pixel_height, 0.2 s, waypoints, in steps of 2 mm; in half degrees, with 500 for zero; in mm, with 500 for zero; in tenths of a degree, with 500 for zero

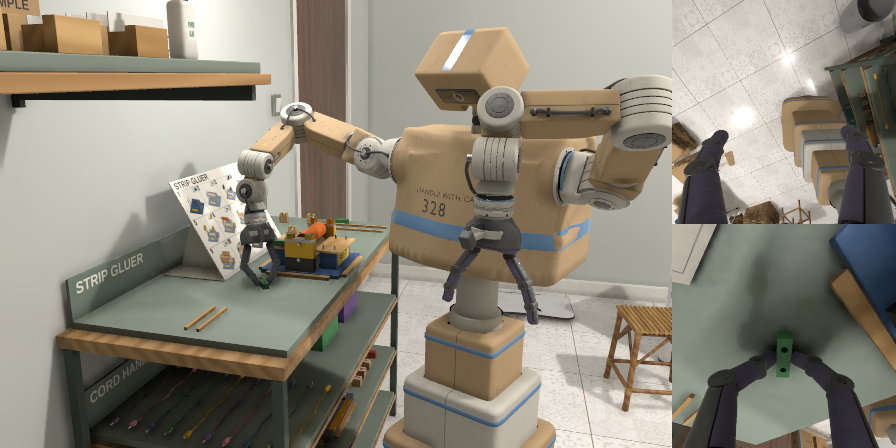R -199 518 1485, 11 97 -24, 91 0 41, 14, tips 0 -16 146, 0 15 147. L 243 359 899, 0 100 0, -75 0 66, 126, tips 0 75 146, 0 -74 147. Base. Camera 1354, 0 24 97, 100 1 0

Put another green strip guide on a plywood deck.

R262278418500500500486t500504499i500493497 L488303498500500500500 B500500500
